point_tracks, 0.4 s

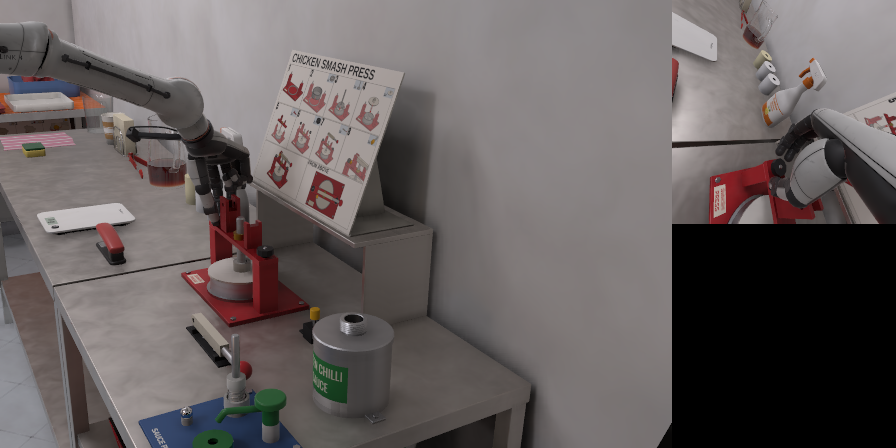R -248 -27 1509, 14 94 32, 19 -34 92, 38, tips 21 37 177, 34 96 178, 9 97 178, -14 57 93, -30 55 84. Base. Camera 615, 2 -95 -33
0: (207.5, 155.7, 1.470)
1: (213.8, 214.8, 1.482)
2: (223.1, 205.9, 1.535)
3: (0.021, 0.037, 0.177)
4: (0.034, 0.096, 0.178)
5: (0.009, 0.097, 0.178)
6: (-0.014, 0.057, 0.093)
7: (-0.030, 0.055, 0.084)
base: (0.000, 0.000, 0.000)

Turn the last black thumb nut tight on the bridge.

0: (207.5, 155.9, 1.467)
1: (215.0, 214.9, 1.482)
2: (221.3, 205.6, 1.536)
4: (0.033, 0.096, 0.178)
